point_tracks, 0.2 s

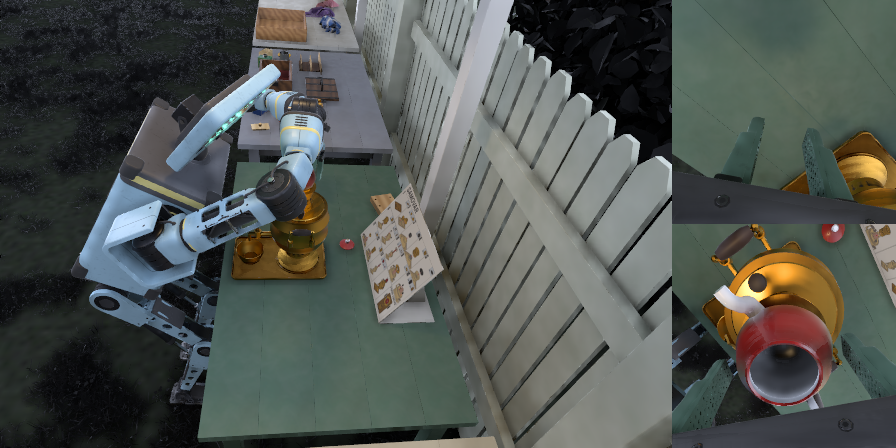R -106 -162 1306, -9 74 67, 96 24 -13, 100. L -104 -232 1654, -11 75 66, 61 57 -55, 36. Base. Camera 1155, 9 -74 -67
0: (302.4, 137.2, 1.226)
1: (282.5, 166.6, 1.314)
2: (319.3, 175.2, 1.298)
10: (310.9, 137.1, 1.575)
11: (312.8, 167.6, 1.638)
12: (304.5, 160.5, 1.669)
base: (0.000, 0.000, 0.000)

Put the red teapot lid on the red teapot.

0: (303.8, 125.5, 1.189)
1: (283.2, 156.5, 1.278)
2: (321.2, 165.3, 1.262)
10: (319.0, 147.0, 1.569)
11: (320.2, 177.5, 1.630)
12: (310.5, 170.8, 1.658)
